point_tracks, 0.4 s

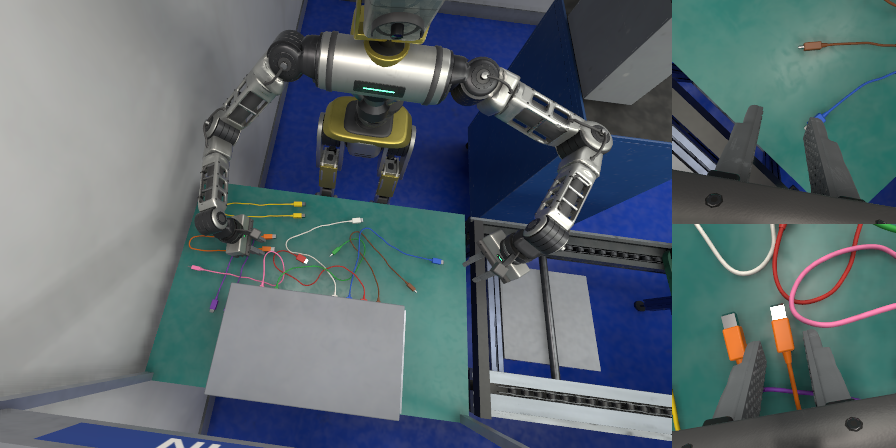R -233 69 963, 39 36 85, 0 92 -39, 31. L 353 120 804, -34 46 82, -45 -85 29, 34. Base. Camera 971, 4 -35 -94
0: (233.6, 232.3, 0.861)
1: (260.2, 237.6, 0.972)
2: (258.7, 253.2, 0.953)
10: (509.6, 251.2, 0.706)
11: (466.3, 260.2, 0.812)
12: (478.3, 278.8, 0.796)
base: (0.000, 0.000, 0.000)

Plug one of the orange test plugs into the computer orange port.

0: (238.9, 233.0, 0.878)
1: (264.0, 239.3, 0.990)
2: (262.2, 254.6, 0.968)
10: (509.7, 251.2, 0.706)
11: (466.4, 260.2, 0.812)
12: (478.5, 278.9, 0.796)
